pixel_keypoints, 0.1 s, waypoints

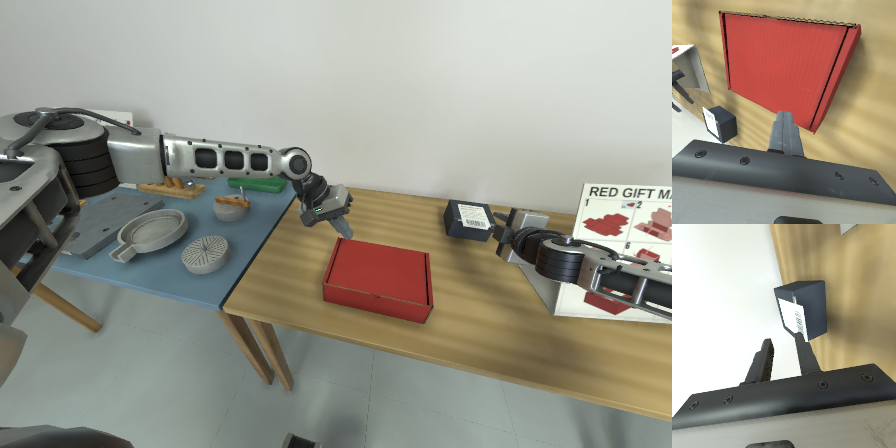R 411 -2 571, 15 -31 94, -10 94 32, 30. L 28 22 540, 54 65 53, -81 22 55, 0. Base. Camera 1261, 0 -76 -64

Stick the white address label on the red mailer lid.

R669551566653499532646524544 L482459501507513500514511500 B500500500
